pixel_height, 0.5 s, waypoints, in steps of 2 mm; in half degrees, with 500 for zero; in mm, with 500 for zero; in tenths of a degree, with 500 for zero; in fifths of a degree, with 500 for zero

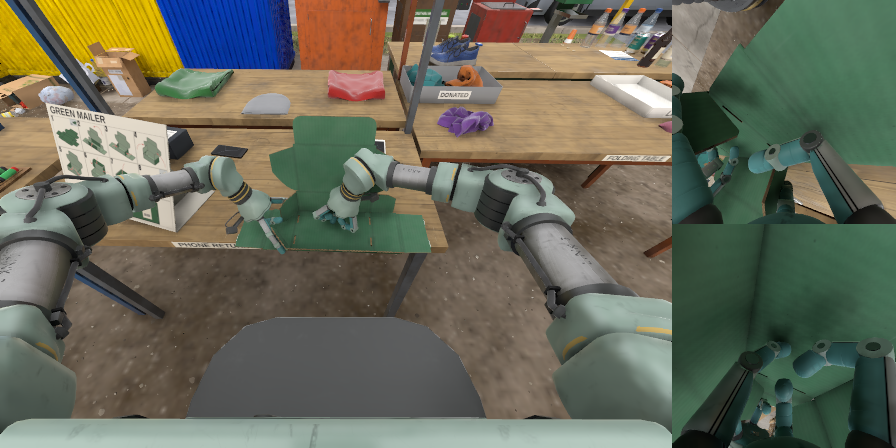R -8 561 483, -30 94 18, -21 12 -97, 10, tips 0 1 146, 16 10 108, -17 9 108. L -172 579 469, 47 88 0, -87 47 17, 142, tips 0 -29 106, 93 -53 131, -93 -49 134. Base. Head 0 50. Camera 1379, 0 77 64, 100 0 0

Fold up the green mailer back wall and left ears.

R332223403499500499509t500486507i500500500m500500500 L287226405488488463500i503497496m498494495 B500500500
